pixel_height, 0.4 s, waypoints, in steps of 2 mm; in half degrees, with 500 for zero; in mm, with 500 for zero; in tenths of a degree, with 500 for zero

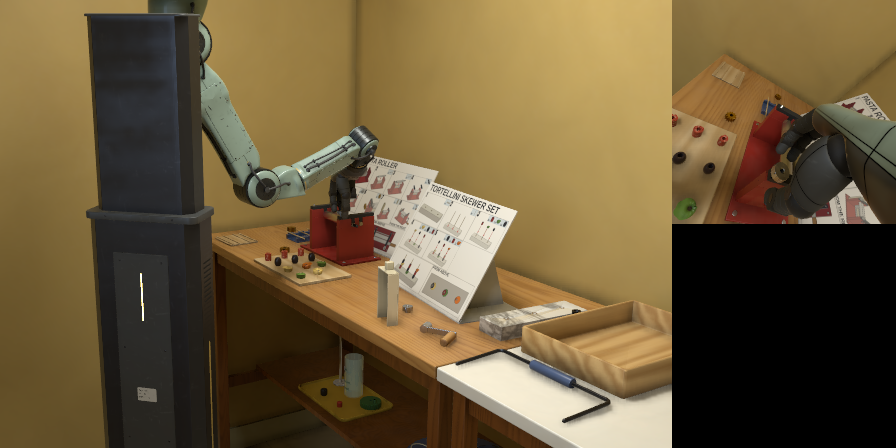R 19 520 2387, -2 100 7, -27 -7 96, 50, tips 19 21 149, 31 91 150, 8 91 150, -13 49 80. Base. Camera 1523, 0 23 97, 100 -1 0

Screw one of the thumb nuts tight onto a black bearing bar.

R340209502500500500487t500507500i500492500m500493500r500500500 B500500500
